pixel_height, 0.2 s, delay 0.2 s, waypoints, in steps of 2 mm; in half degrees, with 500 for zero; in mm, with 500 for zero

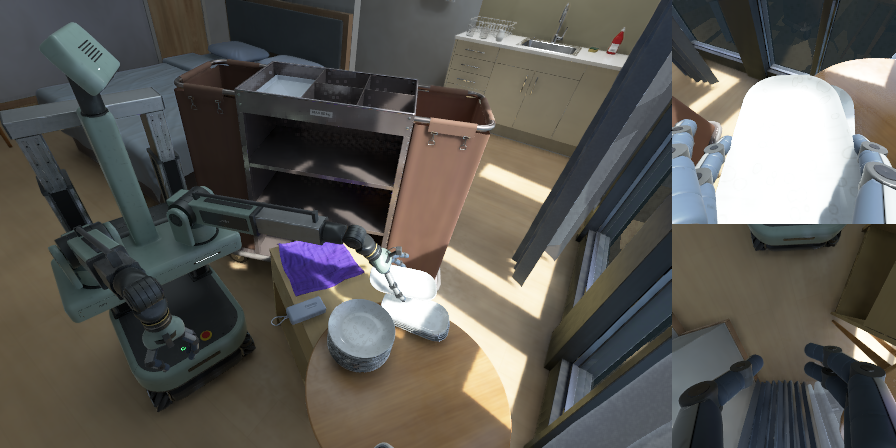R -356 845 439, 8 99 -7, 76 -1 65, 45, tips 0 -32 145, 12 30 147, -12 30 147. L 282 866 758, 74 67 -8, -18 8 -98, 126, tips 0 79 142, 12 -94 135, -12 -64 149. Camera 1594, 4 64 76, 100 -6 0

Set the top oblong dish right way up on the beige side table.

R177358374500500500501t500500500i500500500m500500500 L379265355500445499499t500489504i500500500m500520503
